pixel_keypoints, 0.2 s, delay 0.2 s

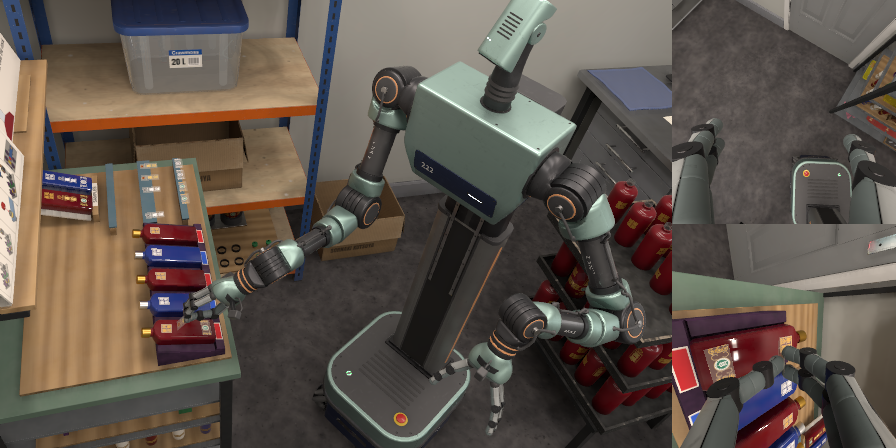R -344 216 1429, -84 51 20, -47 -48 -74, 0, tips 0 -8 145, 12 6 146, -12 5 146. L 267 374 1264, -41 83 39, -73 -55 41, 126, tips 0 75 145, 12 -74 147, -12 -74 147. Base. Camera 1331, 13 -69 -71

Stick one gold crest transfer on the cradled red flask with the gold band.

R394596501357635501351631501t500506497i500494498m500494497 L654701500 B500500500
